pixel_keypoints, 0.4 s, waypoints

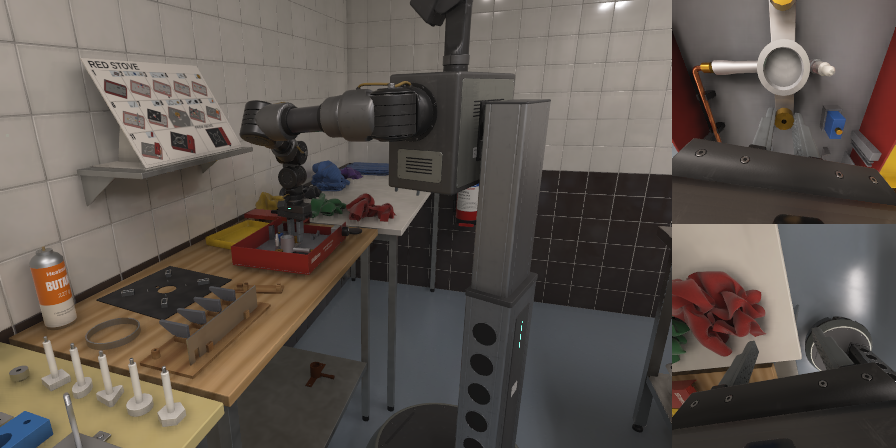R 285 -135 1685, -6 90 44, 93 20 -29, 76. L -135 45 1429, 3 95 30, -83 -15 54, 24. Camera 513, -2 -95 -30

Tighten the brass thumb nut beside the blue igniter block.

R574405500 L457467500456517501461520499
